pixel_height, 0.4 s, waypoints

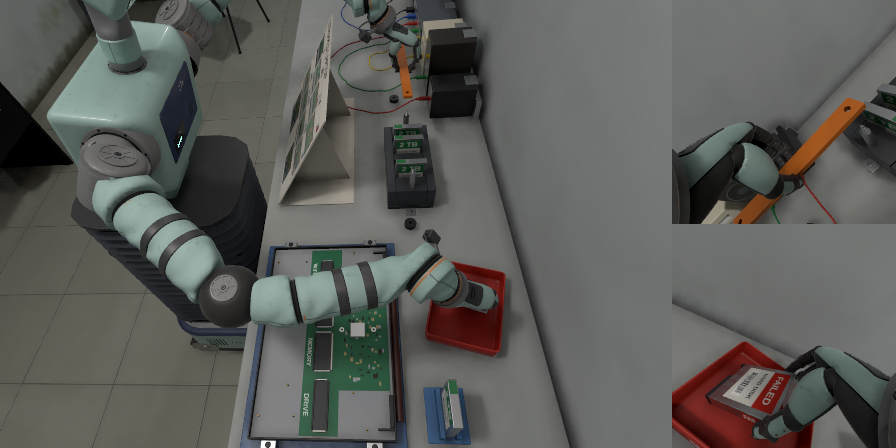R 186 698 306, 4 96 26, 95 4 -30, 46, tips 13 -1 105, 12 77 106, 5 38 53. L 118 587 894, 0 100 0, -100 0 2, 17, tips 13 -23 105, 20 -54 105, 6 -53 106. Base. Camera 743, -8 81 58, 100 9 0

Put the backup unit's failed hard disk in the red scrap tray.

R465315014500500500485t500513501i501486501m500500500 L403066156500500500485t501487497i499505498m499507498 B500500500
